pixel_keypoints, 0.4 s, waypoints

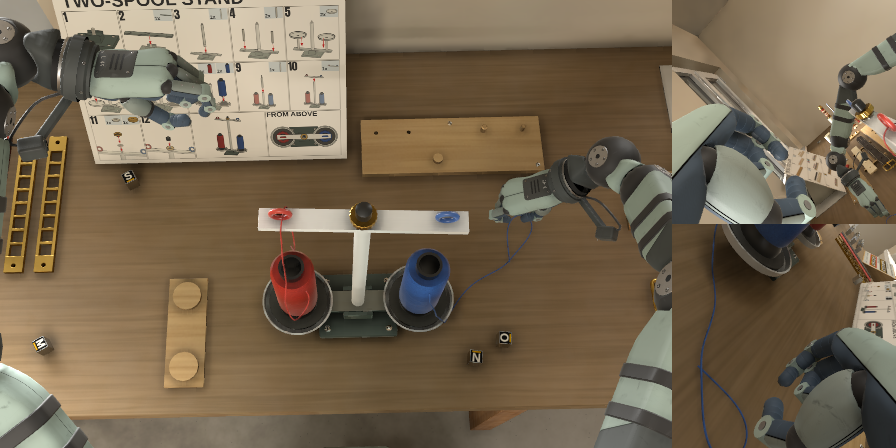R 277 -7 1194, 1 35 94, -100 2 0, 6, tips 14 26 90, 15 52 92, 6 36 63, -8 34 56. L -143 -112 814, 63 38 67, -77 24 59, 9, tips 14 -24 91, 15 -55 91, 5 -37 62, -8 -34 55. Base. Camera 1935, -1 -35 -94

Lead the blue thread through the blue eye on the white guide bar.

R687490535679528532661529532t500500500i500500500m500500500r500500500 L271252500355349502376334498t500500500i499500500m500500500r500500500
